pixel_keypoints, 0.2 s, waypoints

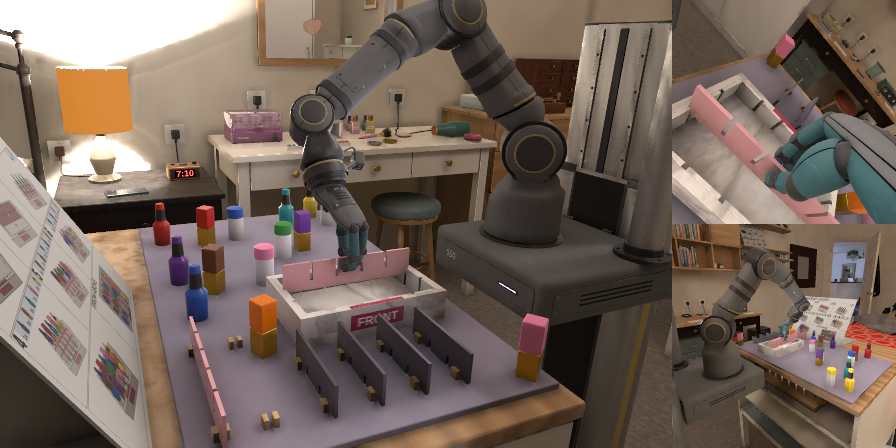R 18 57 777, -2 93 37, 44 33 -83, 0, tips 13 32 104, 18 44 104, 4 44 103. Base. Camera 377, 2 -95 -32

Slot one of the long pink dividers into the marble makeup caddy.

R513442499507556499514564499t500513495i499494497m500496498 B500500500
